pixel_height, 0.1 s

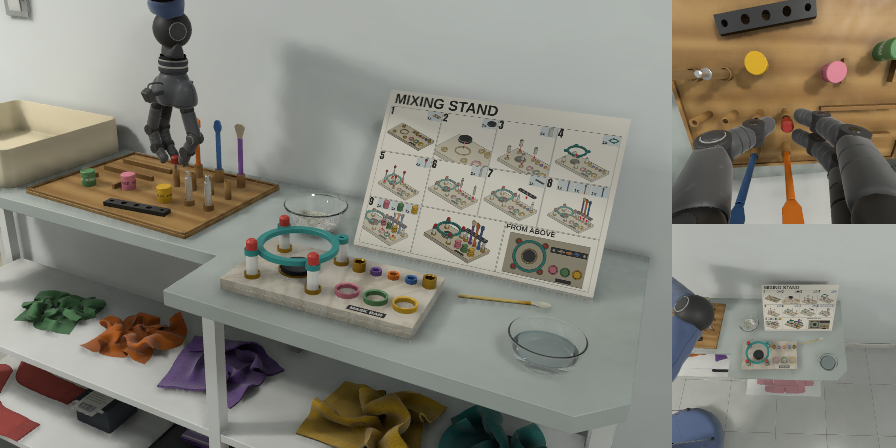R -334 434 1363, -4 100 2, -83 -5 55, 22, tips 0 -23 176, 15 22 178, -15 22 178. Base. Camera 518, 1 40 92, 100 -3 0

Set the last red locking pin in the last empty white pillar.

R175153083500500500495t500504500i500495500m500495500 B500500500
